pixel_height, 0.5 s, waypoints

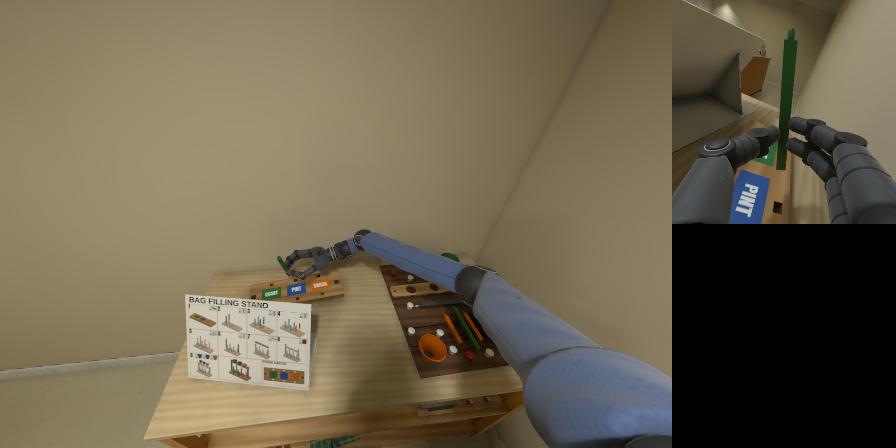R -201 728 660, -95 21 -23, -29 -28 91, 8, tips 0 -16 176, 15 15 177, -15 14 178. Base. Head -6 36. Camera 890, 0 60 80, 100 0 0

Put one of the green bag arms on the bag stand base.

R270267140465506508492t500516494i500489496m500489496 B500500499
